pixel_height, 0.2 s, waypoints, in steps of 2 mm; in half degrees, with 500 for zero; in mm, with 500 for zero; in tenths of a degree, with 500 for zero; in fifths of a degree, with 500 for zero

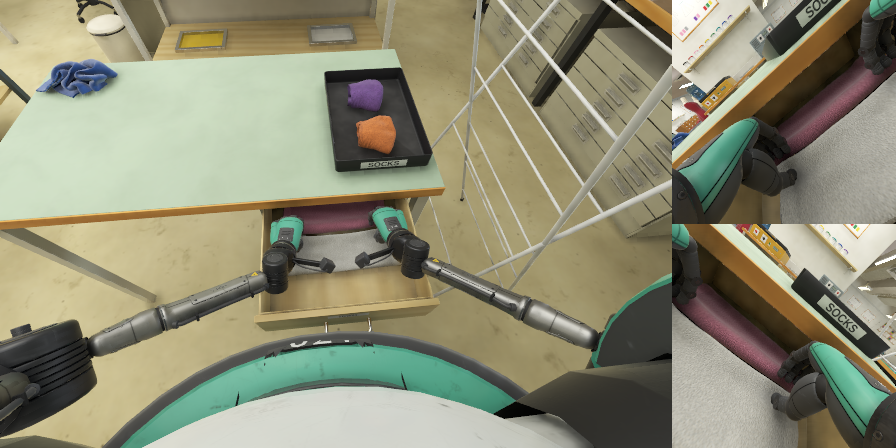R 111 674 374, -7 95 30, -20 -31 93, 24, tips 15 27 124, 21 66 125, 4 66 125, -13 66 122, -28 69 109. L -98 677 349, 0 95 30, -2 30 -95, 24, tips 15 -27 124, 21 -66 126, 4 -66 125, -12 -67 121, -28 -68 109. Base. Head -6 57. Camera 1368, 0 87 50, 100 0 0

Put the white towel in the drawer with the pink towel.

R374228346507500501501t500500500i500500500m500501501l500501499 L298236344509500500499t501501500i501499500m501500500r499500500l500500500 B500500500 E500497
